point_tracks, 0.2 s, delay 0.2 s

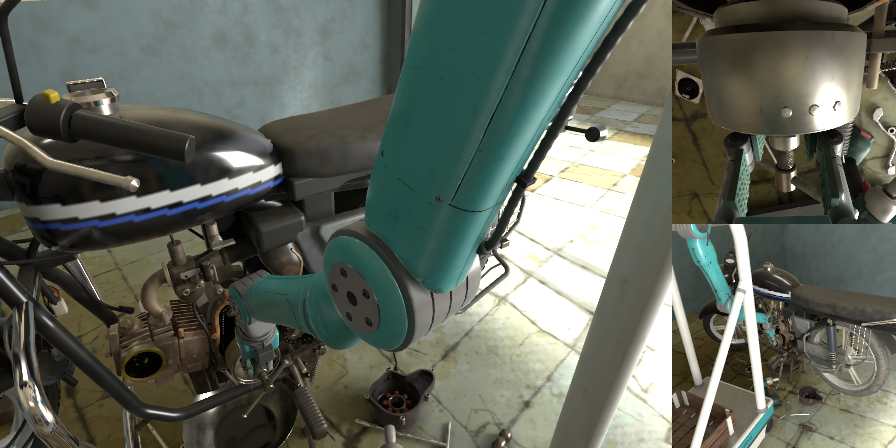R -160 295 837, -10 74 67, 87 -26 42, 29. Camera 1039, -5 -87 -49
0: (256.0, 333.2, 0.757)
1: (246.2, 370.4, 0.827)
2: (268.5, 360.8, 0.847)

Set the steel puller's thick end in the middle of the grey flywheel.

0: (282.5, 328.5, 0.785)
1: (253.2, 365.7, 0.832)
2: (262.1, 365.3, 0.844)
